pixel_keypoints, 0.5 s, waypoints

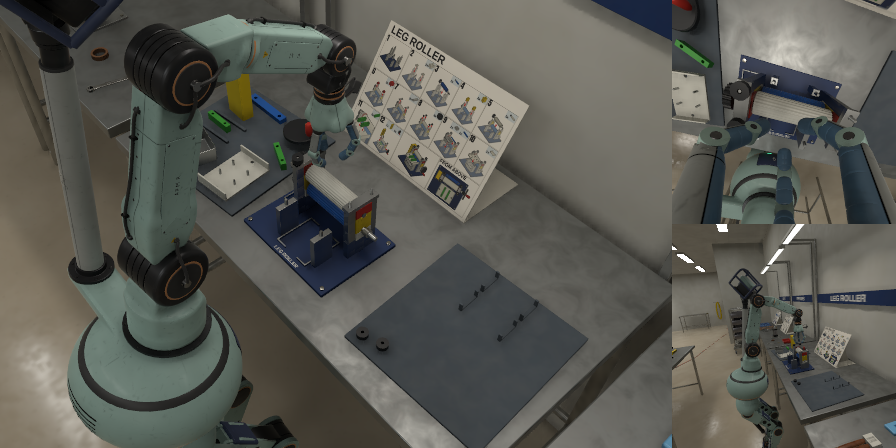R -13 -145 1449, -1 65 76, 43 69 -59, 37, tips 0 -26 146, 23 13 147, -23 14 146. Base. Camera 2076, 0 -66 -75

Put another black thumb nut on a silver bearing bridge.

R519427436504485436532502444t500500500i500500500m500500500
